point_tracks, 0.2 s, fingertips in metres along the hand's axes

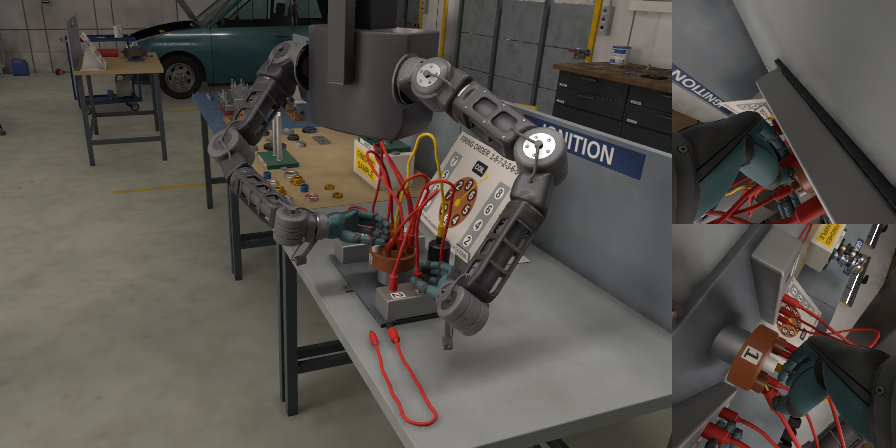R 108 34 1357, 93 28 -25, 34 -37 86, 23, tips 15 28 124, 21 66 125, 4 66 125, -12 67 121. L 188 123 1287, -66 -18 73, -75 19 -63, 13, tips 16 -34 124, 20 -62 126, 4 -62 126, -12 -56 122. Base. Camera 1500, 2 -92 -39
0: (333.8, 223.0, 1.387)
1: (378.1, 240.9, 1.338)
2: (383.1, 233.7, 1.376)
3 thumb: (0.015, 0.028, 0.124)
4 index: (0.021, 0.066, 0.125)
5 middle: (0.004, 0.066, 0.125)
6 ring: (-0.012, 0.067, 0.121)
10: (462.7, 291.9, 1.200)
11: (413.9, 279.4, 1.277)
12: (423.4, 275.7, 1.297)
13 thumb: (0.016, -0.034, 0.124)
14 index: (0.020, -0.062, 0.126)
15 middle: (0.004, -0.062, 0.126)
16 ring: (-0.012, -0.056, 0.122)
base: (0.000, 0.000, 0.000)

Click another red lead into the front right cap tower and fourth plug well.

0: (335.5, 223.4, 1.387)
1: (379.8, 241.4, 1.338)
2: (384.8, 234.2, 1.376)
3 thumb: (0.015, 0.027, 0.124)
5 middle: (0.004, 0.065, 0.125)
10: (462.7, 291.7, 1.201)
11: (415.8, 278.5, 1.282)
12: (421.6, 276.3, 1.294)
13 thumb: (0.018, -0.060, 0.114)
14 index: (0.020, -0.045, 0.120)
15 middle: (0.005, -0.054, 0.122)
16 ring: (-0.012, -0.055, 0.122)
